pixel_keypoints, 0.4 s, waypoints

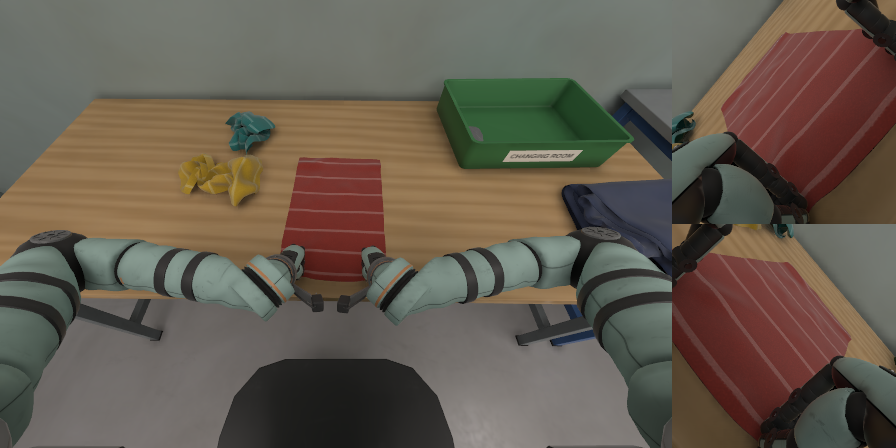R 68 109 553, 0 55 84, -6 -83 55, 0, tips 12 31 105, 18 39 104, 4 48 105. L -81 106 555, 0 55 84, -11 83 -55, 0, tips 12 -32 105, 18 -39 105, 3 -45 105. Base. Head 0 48. Camera 535, 0 -55 -83

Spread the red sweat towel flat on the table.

R537536506t503524491i498490496m500491496 L454533506461577505463564505t502476491i499510495m500506498 B500500500 E500500
